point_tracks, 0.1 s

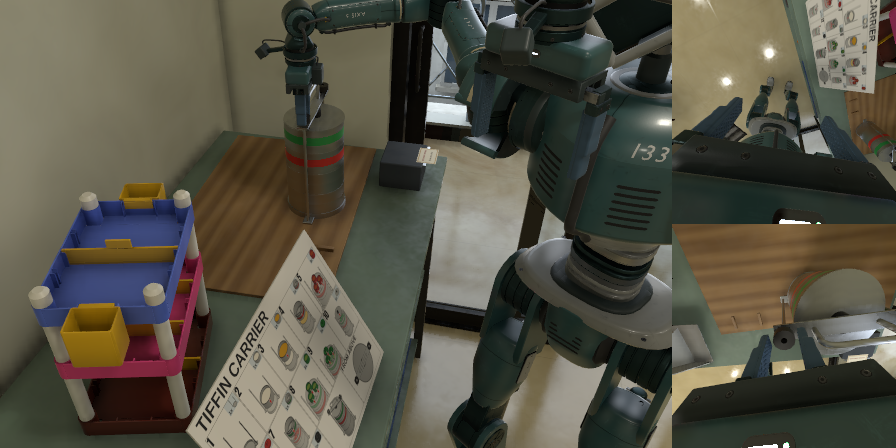R -70 -236 1356, 1 80 60, 12 -60 79, 37. L 201 -85 663, 1 80 60, -67 -44 60, 110. Base. Camera 916, -1 -80 -60
0: (299.7, 60.6, 1.283)
1: (300.2, 119.9, 1.333)
2: (304.4, 107.6, 1.378)
10: (547.8, 30.9, 0.592)
11: (476.4, 121.8, 0.702)
12: (581.4, 166.7, 0.624)
base: (0.000, 0.000, 0.000)

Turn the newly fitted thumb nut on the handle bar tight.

0: (300.3, 60.7, 1.283)
1: (295.9, 117.8, 1.341)
2: (309.4, 109.8, 1.370)
10: (547.7, 31.2, 0.592)
11: (476.3, 122.0, 0.702)
12: (581.3, 166.9, 0.624)
